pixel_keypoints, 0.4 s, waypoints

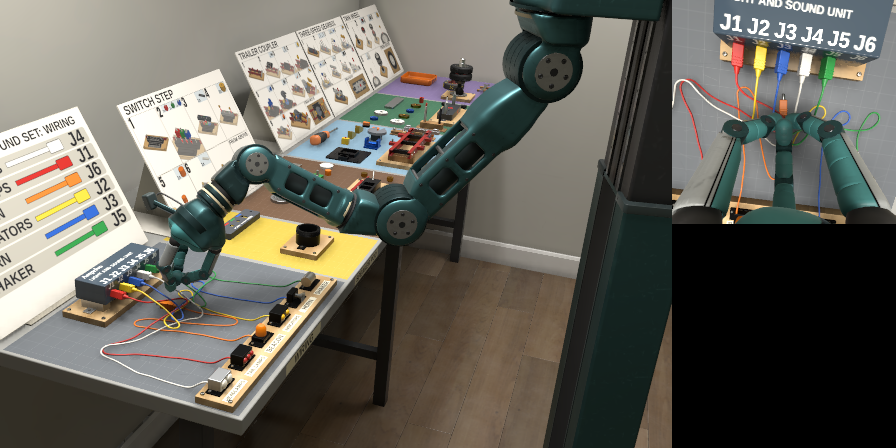R -270 99 1316, -39 82 42, 63 -10 77, 3, tips 0 -11 153, 9 5 152, 7 -4 137. Base. Camera 674, 6 -92 -39

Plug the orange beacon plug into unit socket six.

R356511508331597510338594507t500500500i500499500m500500500 B501500500
